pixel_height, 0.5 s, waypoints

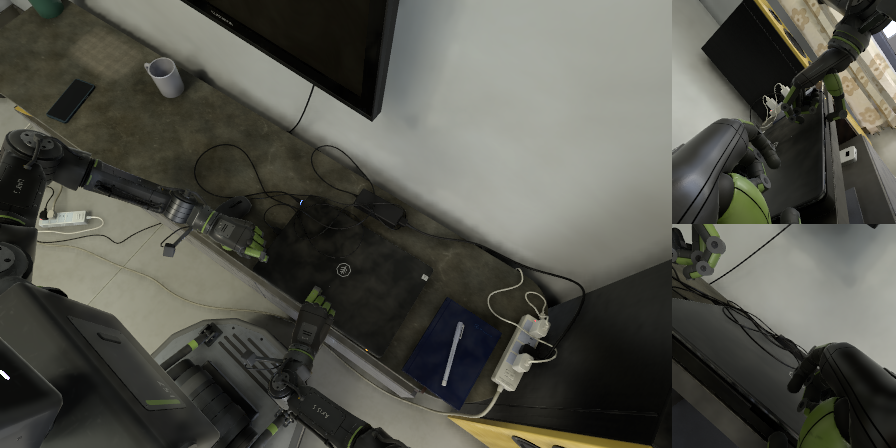R -46 1010 202, 18 82 54, 27 -57 78, 24, tips 16 19 106, 16 74 108, 6 43 75, -10 40 66, -22 39 60. L -189 987 311, 50 83 -23, -76 55 34, 24, tips 16 -20 106, 17 -74 107, 6 -44 75, -10 -40 66, -21 -39 60. Camera 1029, 0 93 38, 100 0 0

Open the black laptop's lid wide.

R315302029500500500501t500500500i500500500m500499499r499500500l500500500 L257258042500500500501t500501500i500500500m500500500r500501500l500500500
